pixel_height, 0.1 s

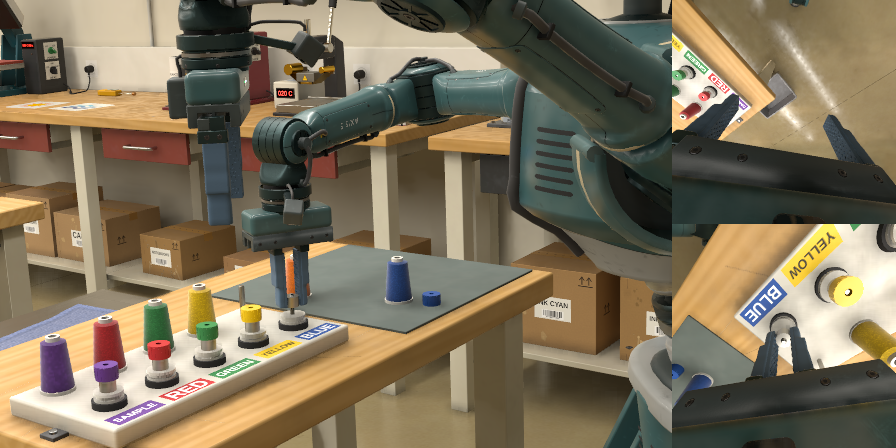R -80 417 1422, 0 100 0, -92 0 -38, 17. L -111 199 1013, 0 100 0, 0 0 -100, 110. Base. Camera 479, -1 22 98, 100 5 0

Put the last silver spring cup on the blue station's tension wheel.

R291302053500500500483 L226197280 B500500500
